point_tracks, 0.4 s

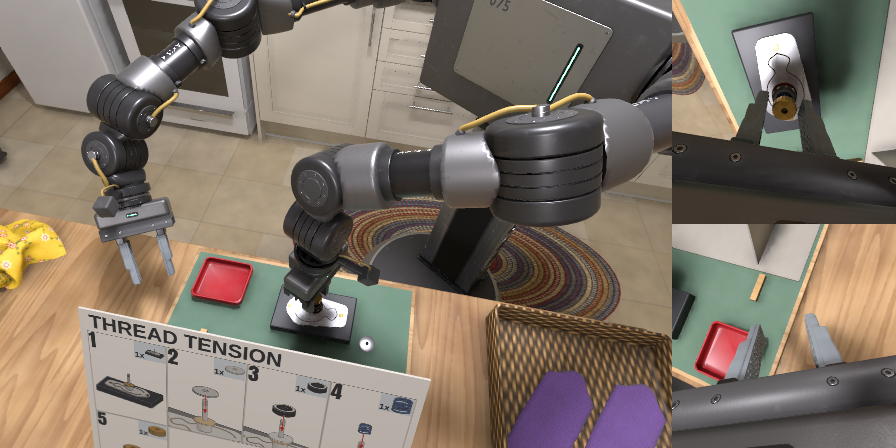R -317 83 707, 19 96 22, -94 24 -25, 44. L -36 129 722, -6 61 79, -57 63 -53, 33. Base. Camera 1540, 6 -61 -79
0: (131.4, 204.2, 0.681)
1: (171.4, 266.2, 0.715)
2: (132.4, 276.3, 0.699)
10: (316.1, 259.8, 0.627)
11: (305.5, 307.3, 0.708)
12: (323.3, 285.4, 0.736)
base: (0.000, 0.000, 0.000)

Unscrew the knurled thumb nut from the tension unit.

0: (131.5, 204.1, 0.681)
1: (171.5, 266.2, 0.715)
2: (132.5, 276.3, 0.699)
10: (315.9, 259.7, 0.628)
11: (299.3, 295.9, 0.721)
12: (329.4, 296.2, 0.725)
